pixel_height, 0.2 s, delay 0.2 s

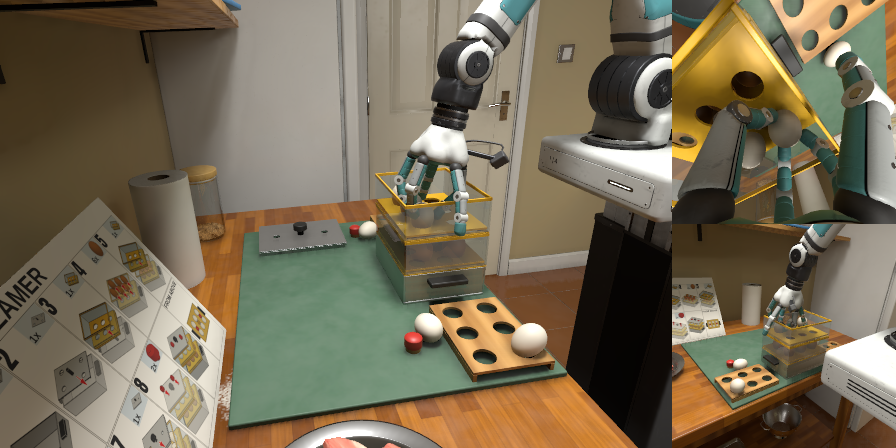R 146 282 733, -25 97 -8, -96 -26 -15, 37, tips 0 -25 146, 90 -29 145, 16 22 147, -15 22 147, -100 -32 140. Base. Camera 459, -2 38 92, 100 4 0

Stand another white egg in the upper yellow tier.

R423209175500500500509t500496500i500500500m503504500r497504500l500500500 B500500500
